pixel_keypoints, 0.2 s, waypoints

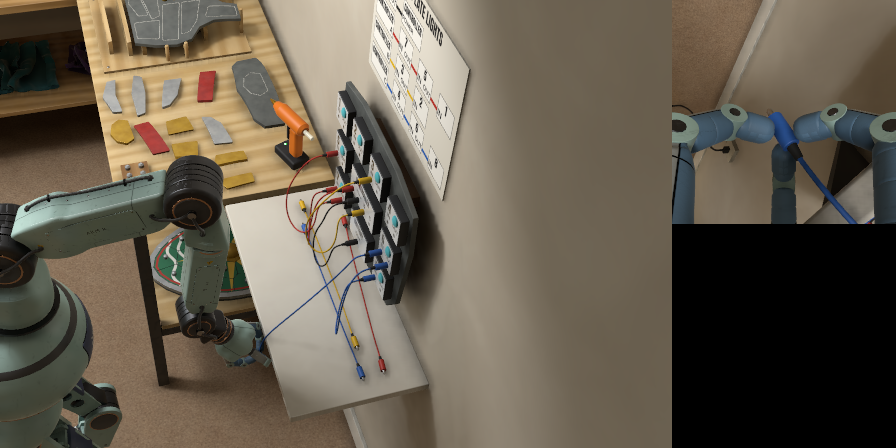R -170 298 2008, 46 45 76, 83 -52 -20, 15, tips 0 -16 132, 14 8 133, -12 7 133. Base. Camera 2425, 5 -67 -74

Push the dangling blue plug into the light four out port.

R395667500419700500429691500t500504500i497499500m504498500
